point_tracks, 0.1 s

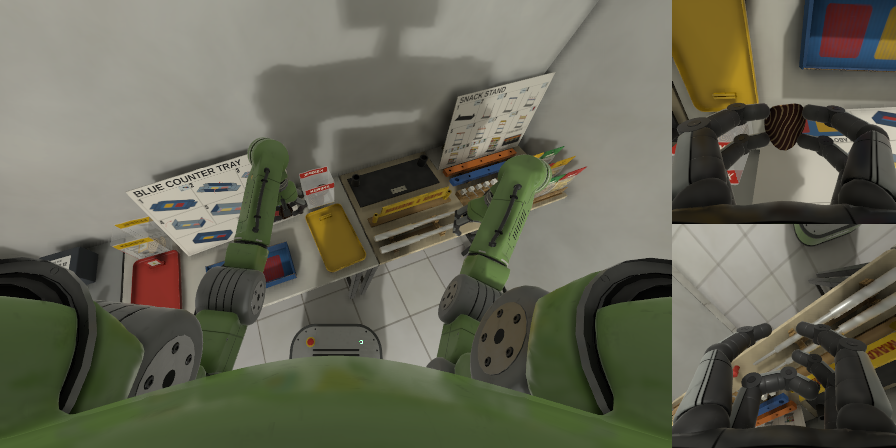R 399 16 734, 0 47 88, -96 -23 12, 26, tips 18 -21 146, 18 22 146, -18 17 145, -18 22 97. L -159 -36 774, -1 47 88, -94 30 -17, 31, tips 18 25 130, 18 -22 130, -18 -23 131, -18 23 130. Base. Head 0 62. Camera 815, 0 -47 -88
0: (488.3, 207.3, 0.628)
1: (473.9, 230.0, 0.731)
2: (458.3, 226.4, 0.736)
3: (0.018, -0.021, 0.146)
4: (0.018, 0.022, 0.146)
5: (-0.018, 0.017, 0.145)
6: (-0.018, 0.022, 0.097)
10: (278.3, 189.6, 0.669)
11: (277.8, 214.1, 0.770)
12: (293.4, 209.5, 0.779)
13: (0.018, 0.025, 0.130)
14: (0.018, -0.022, 0.130)
15: (-0.018, -0.023, 0.131)
16: (-0.018, 0.023, 0.130)
base: (0.000, 0.000, 0.000)
head: (0.001, 1.079)

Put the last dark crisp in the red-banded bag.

0: (488.3, 207.3, 0.628)
1: (474.0, 230.0, 0.731)
2: (458.2, 226.4, 0.736)
3: (0.018, -0.020, 0.146)
4: (0.018, 0.021, 0.147)
5: (-0.017, 0.016, 0.144)
10: (300.5, 178.5, 0.678)
11: (299.8, 203.3, 0.781)
12: (310.6, 200.1, 0.787)
13: (0.018, 0.024, 0.130)
14: (0.018, -0.019, 0.129)
15: (-0.018, -0.018, 0.128)
16: (-0.018, 0.018, 0.128)
